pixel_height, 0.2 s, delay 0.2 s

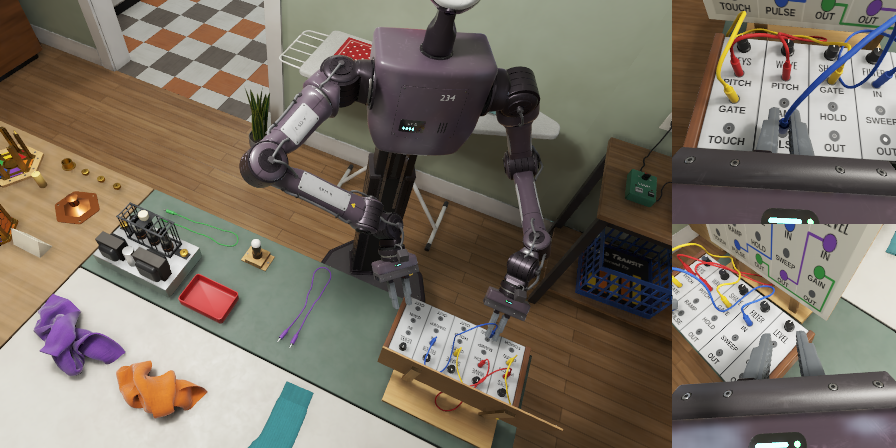R 247 1084 554, 25 68 -69, -94 0 -34, 27. L 511 1169 506, -30 70 -65, -90 1 43, 10. Base. Camera 1277, 5 80 59, 100 -7 0

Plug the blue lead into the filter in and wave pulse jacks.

R401301193500500500500 L490335097500500500490
